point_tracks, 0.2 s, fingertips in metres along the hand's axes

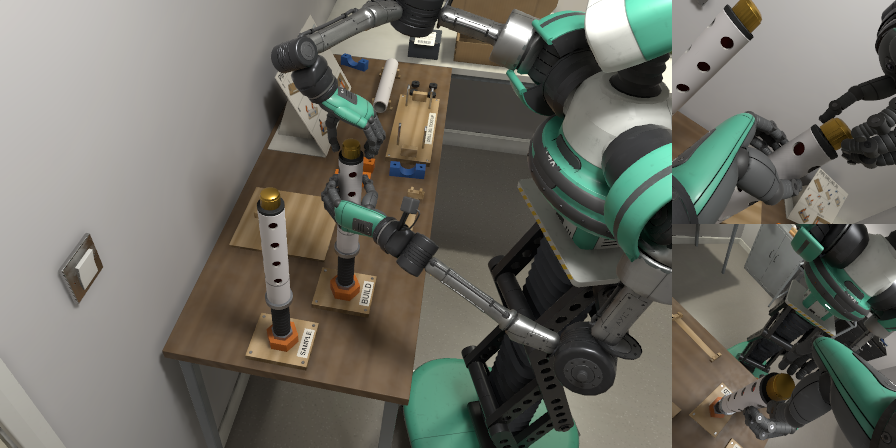R 31 -151 1096, -2 72 70, 100 1 2, 46, tips 14 16 125, 21 77 126, 4 77 125, -12 77 122, -28 79 109. L 25 -87 1150, -10 -71 70, 100 -6 8, 42, tips 15 -14 125, 21 -71 125, 4 -72 125, -12 -72 121, -27 -69 109. Base. Camera 1114, 1 -71 -70
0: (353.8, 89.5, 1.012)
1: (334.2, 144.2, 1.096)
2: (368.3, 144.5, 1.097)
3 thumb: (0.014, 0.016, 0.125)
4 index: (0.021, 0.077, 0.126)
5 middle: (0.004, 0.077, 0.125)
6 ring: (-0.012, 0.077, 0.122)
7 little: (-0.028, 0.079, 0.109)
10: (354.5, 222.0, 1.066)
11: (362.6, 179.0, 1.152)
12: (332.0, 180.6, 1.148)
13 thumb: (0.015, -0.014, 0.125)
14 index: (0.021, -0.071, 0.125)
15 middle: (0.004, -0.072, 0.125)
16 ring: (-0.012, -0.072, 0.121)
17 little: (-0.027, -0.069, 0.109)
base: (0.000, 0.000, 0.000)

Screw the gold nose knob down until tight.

0: (353.9, 90.3, 1.011)
1: (334.7, 144.7, 1.095)
2: (367.7, 145.1, 1.096)
3 thumb: (0.015, 0.019, 0.125)
4 index: (0.021, 0.074, 0.126)
5 middle: (0.004, 0.075, 0.125)
6 ring: (-0.012, 0.075, 0.122)
7 little: (-0.028, 0.077, 0.109)
10: (354.5, 222.4, 1.066)
11: (359.0, 179.5, 1.151)
12: (335.7, 180.8, 1.148)
13 thumb: (0.016, -0.048, 0.116)
14 index: (0.020, -0.054, 0.121)
15 middle: (0.004, -0.063, 0.123)
16 ring: (-0.012, -0.068, 0.120)
17 little: (-0.027, -0.067, 0.109)
